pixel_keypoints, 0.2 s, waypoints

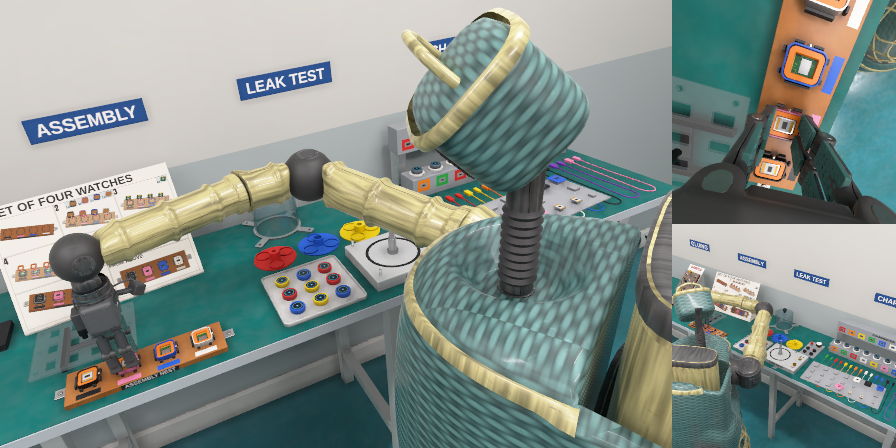R -423 259 941, 12 87 48, 39 40 -83, 32. Base. Camera 1459, -11 -87 -49

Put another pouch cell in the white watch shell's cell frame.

R267612500288672499289696500
